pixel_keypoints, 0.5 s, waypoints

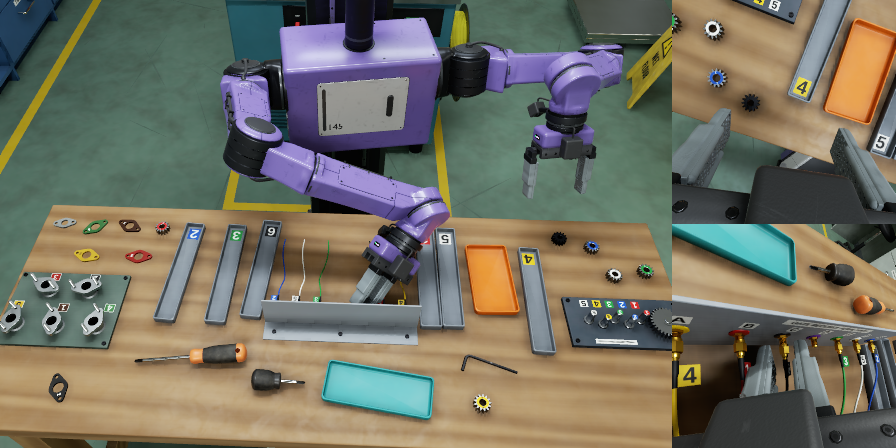R 51 148 1050, -55 83 4, -72 -45 -53, 20. L 422 -70 1076, 5 87 49, -99 9 -7, 94. Base. Camera 950, 0 -63 -78

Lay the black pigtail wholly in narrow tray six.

R560527510 L725358500 B500500500
